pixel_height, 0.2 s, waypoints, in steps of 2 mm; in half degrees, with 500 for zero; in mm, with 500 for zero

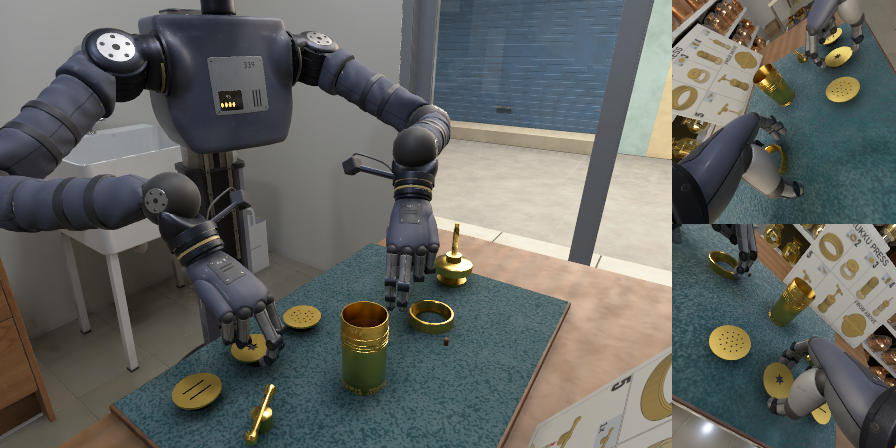R -119 379 482, 1 100 -1, 82 -2 -57, 53, tips 14 12 125, 23 80 126, 6 79 125, -10 42 59, -21 41 54. L 94 356 596, 0 100 1, 17 -1 99, 79, tips 15 0 124, 24 -94 125, 7 -94 125, -10 -40 66, -21 -39 60. Camera 1214, 0 39 92, 100 1 0

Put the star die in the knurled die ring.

R250344417500500500485t501506500i500497500m500497499r501499501l500500500 L422293429499524500502t500501500i500499500m500499500r500500500l500500500
